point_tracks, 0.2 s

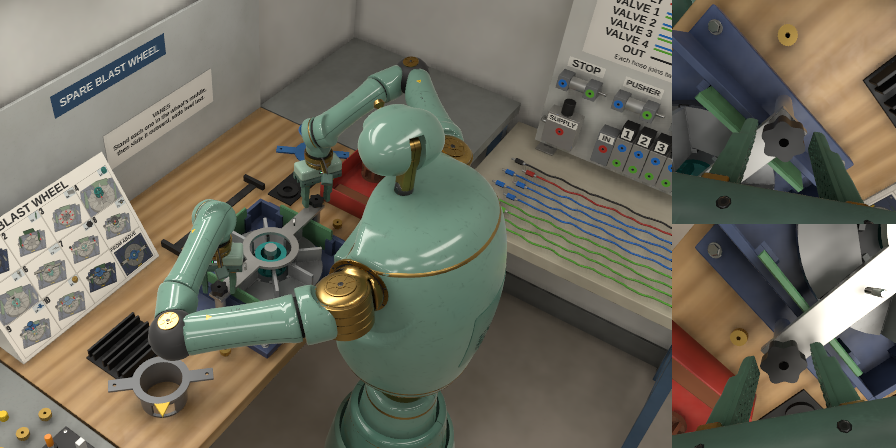R -50 -63 2002, -6 73 68, -88 28 -38, 49. L -262 141 1770, -5 73 68, -100 -2 -5, 49. Base. Camera 1438, 5 -73 -69
0: (317.3, 161.0, 1.920)
1: (327.3, 194.5, 2.015)
2: (303.1, 201.9, 1.989)
10: (215.3, 248.3, 1.687)
11: (202.6, 285.8, 1.768)
12: (233.6, 286.3, 1.771)
base: (0.000, 0.000, 0.000)

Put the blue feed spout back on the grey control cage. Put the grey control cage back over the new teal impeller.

0: (318.0, 155.9, 1.910)
1: (327.9, 189.9, 2.004)
2: (303.5, 197.2, 1.978)
10: (214.9, 241.3, 1.673)
11: (202.2, 279.4, 1.753)
12: (233.4, 280.0, 1.757)
